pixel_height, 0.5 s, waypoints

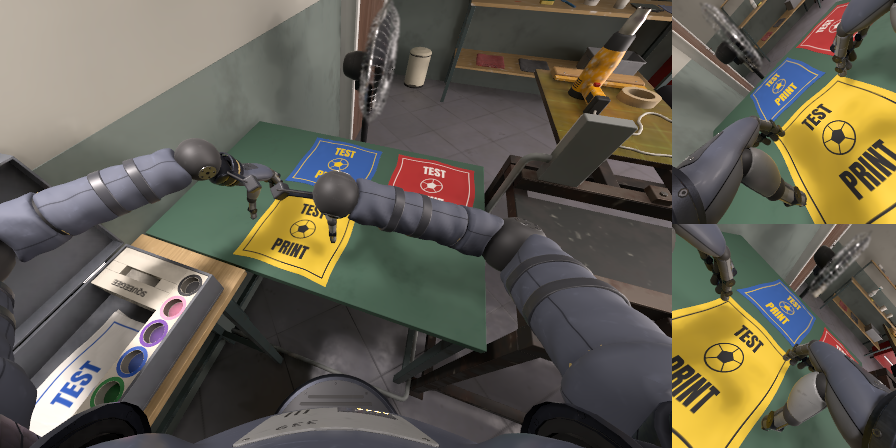R 1 474 382, 0 100 0, 15 0 99, 89, tips 15 -5 124, 21 99 125, 4 99 125, -13 99 121, -27 98 106. L -179 474 445, 0 100 0, -51 0 -86, 89, tips 15 5 125, 21 -99 125, 4 -99 126, -13 -99 122, -28 -99 105. Base. Head 0 52. Camera 559, 0 79 62, 100 0 0

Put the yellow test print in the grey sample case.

R333235014501501500499t500500500i500500500m500500501r500500500l500501500 L270215015500502500499t500500500i500501501m500500500r500499500l500500500 B500500500 E499500
